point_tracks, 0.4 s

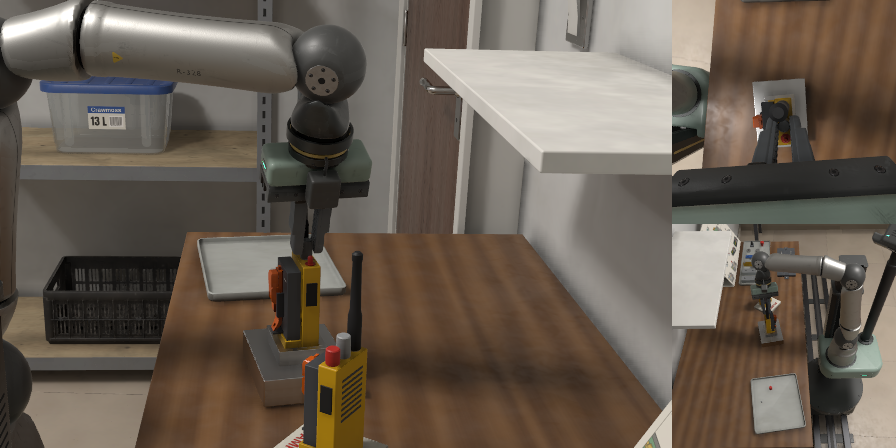R -33 19 1069, -11 79 60, 96 -6 26, 13. Base. Camera 527, 3 -95 -31
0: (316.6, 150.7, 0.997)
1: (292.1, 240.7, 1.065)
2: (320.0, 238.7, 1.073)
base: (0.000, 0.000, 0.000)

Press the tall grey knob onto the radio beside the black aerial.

0: (316.8, 163.5, 1.002)
1: (297.4, 252.6, 1.070)
2: (314.6, 251.4, 1.075)
